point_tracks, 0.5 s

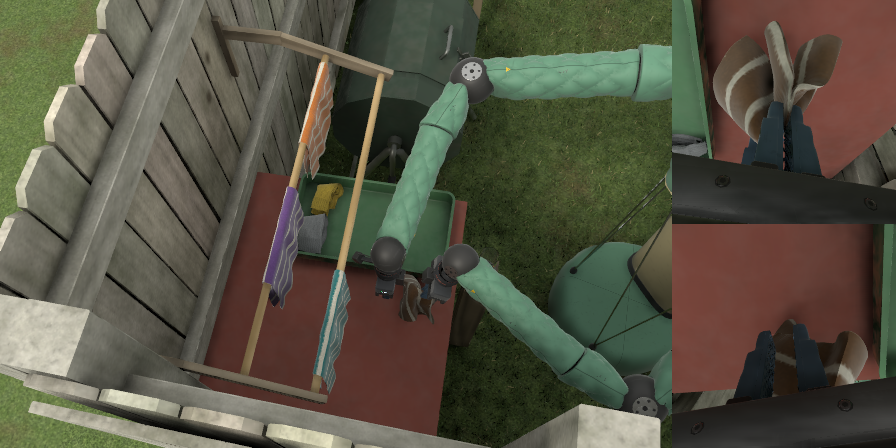R 142 185 1743, 5 53 85, 21 -84 51, 18. L 241 184 1689, -28 45 85, -19 84 -50, 4. Base. Camera 1820, -8 -41 -91
0: (386.7, 269.7, 1.641)
1: (384.9, 296.0, 1.733)
2: (387.2, 283.9, 1.752)
10: (443.9, 274.8, 1.587)
11: (424.3, 295.6, 1.683)
12: (425.3, 287.7, 1.695)
base: (0.000, 0.000, 0.000)

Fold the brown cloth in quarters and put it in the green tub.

0: (387.1, 270.3, 1.640)
1: (385.2, 296.6, 1.732)
2: (387.5, 284.4, 1.751)
10: (444.0, 274.7, 1.587)
11: (424.4, 294.9, 1.684)
12: (425.2, 288.2, 1.694)
